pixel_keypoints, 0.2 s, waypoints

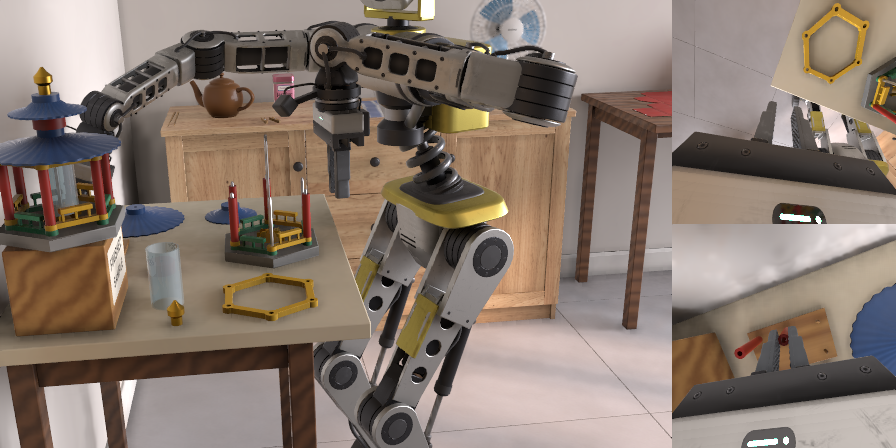R -487 -15 1515, -32 90 31, -1 -33 94, 13. L 5 -55 1211, 3 95 32, -27 -31 91, 22. Base. Camera 1358, -2 -94 -33

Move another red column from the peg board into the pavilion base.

R255398500239488504242483496 B500500500
